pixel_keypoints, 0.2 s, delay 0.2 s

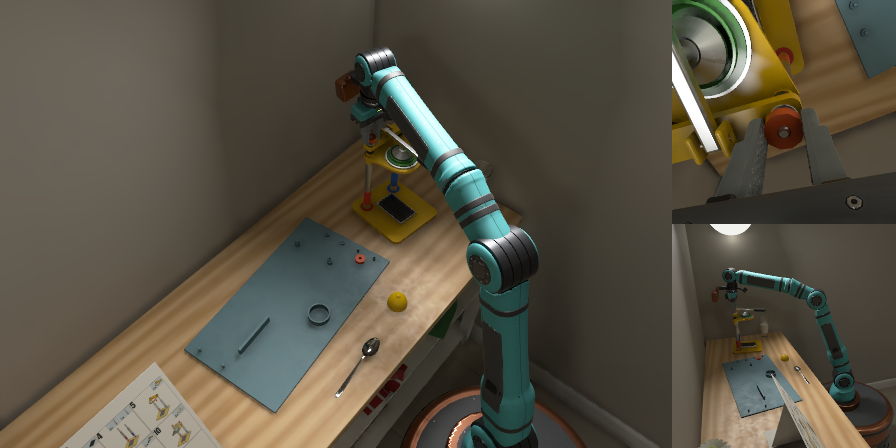R 95 -237 1546, 0 64 77, -79 47 -39, 28. Base. Camera 1347, 0 -64 -77

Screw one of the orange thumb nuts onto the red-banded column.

R536316500540371492528367509 B500500500
